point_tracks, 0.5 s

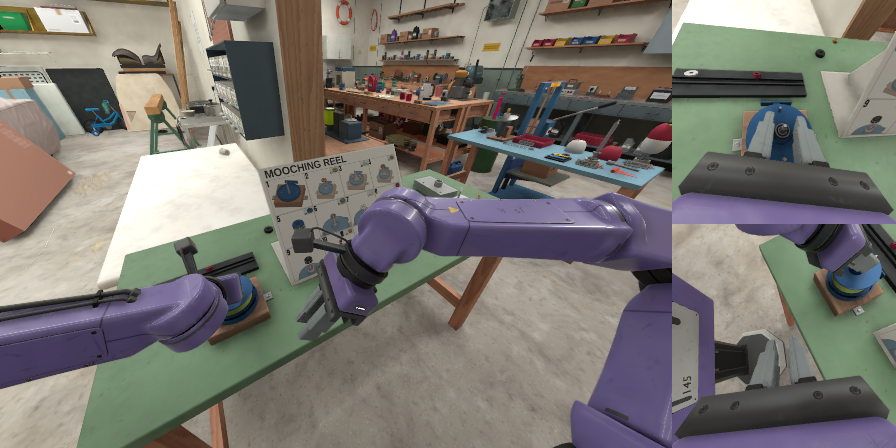R -43 157 351, -56 75 35, -26 -56 79, 18. L -243 130 490, -24 8 97, 95 -18 25, 29. Base. Camera 495, 0 -81 -58
0: (353.0, 271.7, 0.309)
1: (309.8, 334.8, 0.336)
2: (305.8, 312.5, 0.366)
10: (207.2, 294.7, 0.374)
11: (236.0, 279.6, 0.497)
12: (212.1, 285.2, 0.484)
base: (0.000, 0.000, 0.000)

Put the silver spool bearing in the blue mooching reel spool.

0: (352.6, 271.4, 0.310)
1: (309.5, 334.5, 0.337)
2: (305.6, 312.2, 0.367)
10: (193.2, 288.7, 0.350)
11: (227.1, 274.8, 0.472)
12: (201.6, 280.5, 0.460)
